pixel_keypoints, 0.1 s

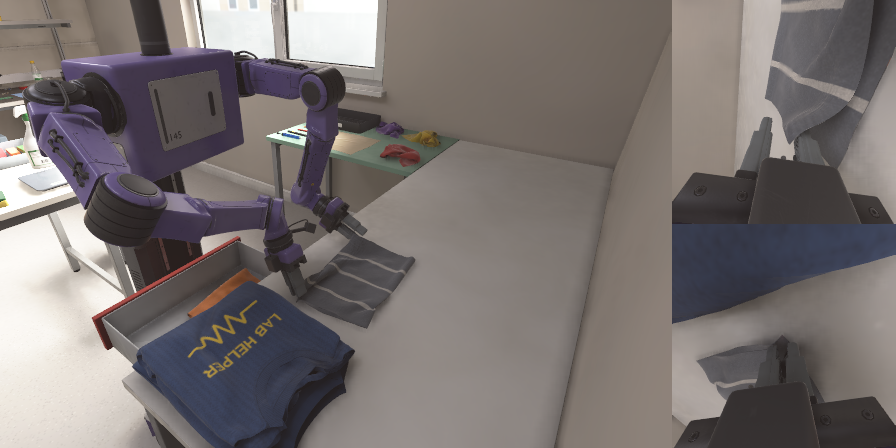R -94 163 926, 29 90 34, -68 -6 73, 10. L 69 33 1108, 78 60 -18, -37 67 65, 28. Base. Camera 1416, 0 -86 -50

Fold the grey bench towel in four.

R445533500464597503459595497 L491480501519522499524509504
